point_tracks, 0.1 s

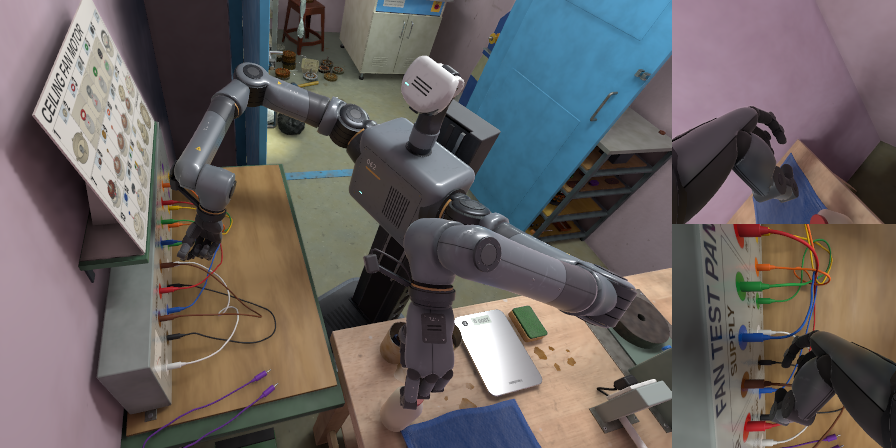R -365 90 904, -46 88 -13, 2 15 99, 18, tips 18 23 108, 26 70 109, 6 44 74, -13 40 66. L 111 242 577, -9 76 65, -2 -65 76, 18, tips 18 -22 107, 26 -70 109, 6 -44 75, -13 -40 67. Base. Camera 951, 16 -66 -74
0: (210.1, 216.9, 0.919)
1: (182.2, 259.6, 0.885)
2: (188.6, 260.5, 0.922)
3: (0.018, 0.023, 0.108)
4: (0.026, 0.070, 0.109)
5: (0.006, 0.044, 0.074)
6: (-0.013, 0.040, 0.066)
10: (425.0, 335.6, 0.499)
11: (404.3, 367.0, 0.591)
12: (408.3, 390.8, 0.562)
13: (0.018, -0.022, 0.107)
14: (0.026, -0.070, 0.109)
15: (0.006, -0.044, 0.075)
16: (-0.013, -0.040, 0.067)
base: (0.000, 0.000, 0.000)

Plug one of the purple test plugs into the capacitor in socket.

0: (221.1, 211.4, 0.903)
1: (192.5, 254.2, 0.884)
2: (200.9, 254.4, 0.922)
3: (0.018, 0.022, 0.107)
4: (0.026, 0.071, 0.109)
5: (0.006, 0.044, 0.075)
10: (424.9, 335.6, 0.499)
11: (404.2, 367.0, 0.591)
12: (408.2, 391.0, 0.562)
14: (0.026, -0.071, 0.109)
15: (0.006, -0.044, 0.074)
